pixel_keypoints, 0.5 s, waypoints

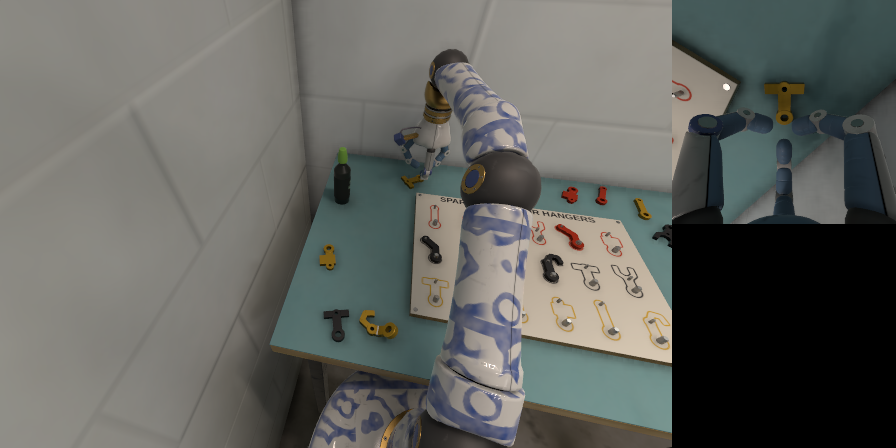R 225 -139 795, 0 67 74, 13 -73 67, 23, tips 0 -22 131, 16 9 130, -16 9 130. Base. Camera 1508, 0 -67 -74

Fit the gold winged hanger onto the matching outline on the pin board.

R594361509584432505583414511t500499502i504502503m496502503 B500500500
